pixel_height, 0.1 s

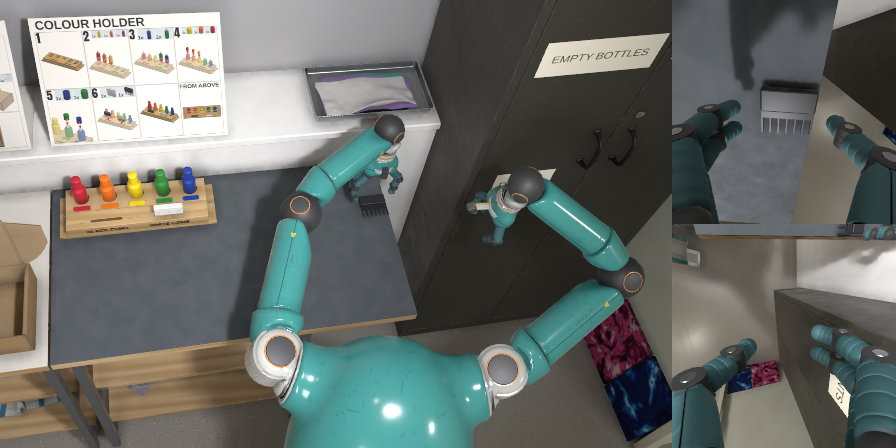R 484 1304 898, -6 97 25, -19 -25 95, 53, tips 0 -36 145, 12 34 147, -12 34 147. L 259 1471 1091, -1 100 -4, 97 2 23, 83, tips 0 51 145, 12 -49 147, -12 -50 147. Base. Camera 1526, 9 83 55, 99 -11 0

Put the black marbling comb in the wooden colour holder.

R483222222500500500501t500501500i500500500m500500500 L372191050500500500501t500500500i500500500m500500500 B500500500
